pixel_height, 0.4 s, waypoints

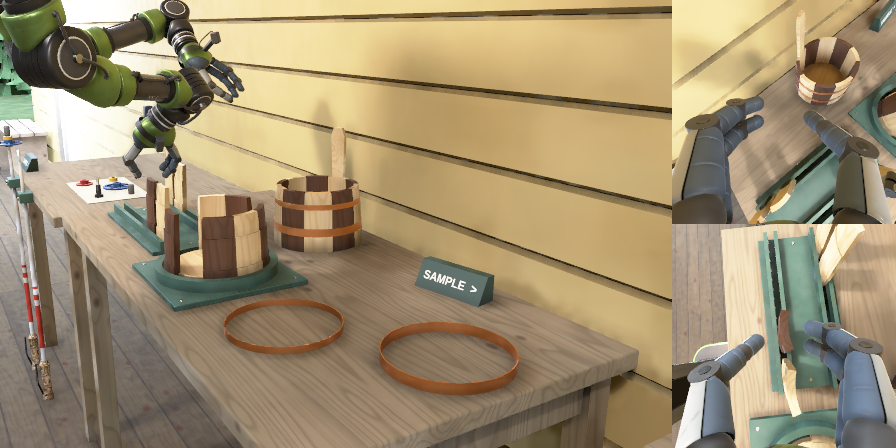R -419 312 1549, -25 82 52, 87 -5 49, 43, tips 0 -31 145, 12 29 146, -12 30 146. L -253 151 1705, 71 70 1, -19 21 -96, 43, tips 0 31 146, 12 -30 147, -12 -30 147. Base. Camera 481, 0 27 96, 100 0 0

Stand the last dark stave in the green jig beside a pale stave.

R151176153500499500494t500505500i500496500m500495500 L231092330500500501501t500500500i500500500m500500500 B500501500
